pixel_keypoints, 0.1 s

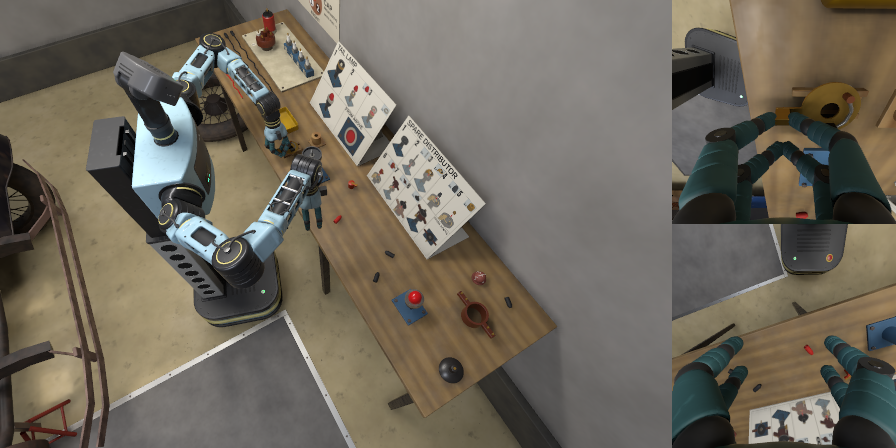R -79 -37 1162, 0 49 87, -19 -86 48, 84, tips 19 -50 131, 19 50 131, -19 50 131, -19 -50 131. L -227 -296 1500, 8 61 79, 87 -43 24, 9, tips 19 11 130, 19 -14 130, -19 -6 131, -19 4 131. Base. Camera 1219, 0 -49 -87

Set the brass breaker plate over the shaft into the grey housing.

R472449500477504498472459502t500500500i500500500m500500500r500500500 L438344471445380472442382473t500476486i500539473m500537469r500463468
